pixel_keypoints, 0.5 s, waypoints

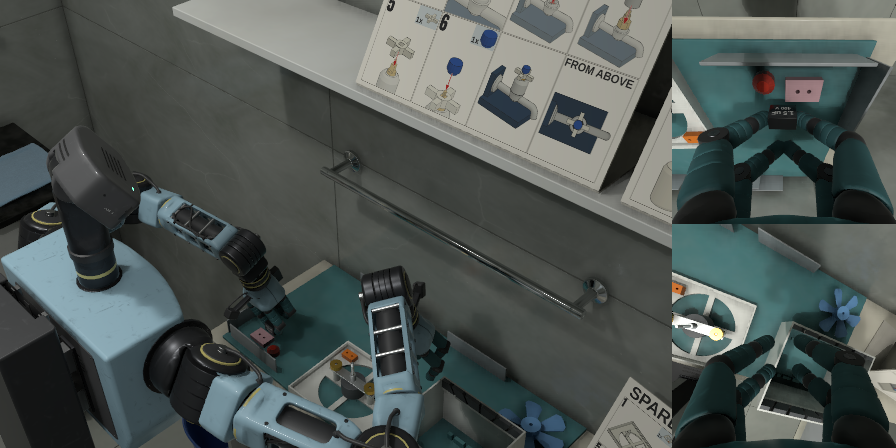R 151 242 1473, 32 63 70, 89 5 -46, 19, tips 18 -17 131, 19 18 131, -19 17 131, -19 -17 131. L -120 195 1747, 25 64 72, -68 -42 60, 22, tips 18 18 130, 19 -21 130, -19 -5 130, -19 5 130. Camera 1264, -5 -80 -60

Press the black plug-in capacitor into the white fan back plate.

R568650500574705501598710499t500500500i500500500m500500500r500500500 L485605470496651470506661475t500486494i500522491m500520488r500480488
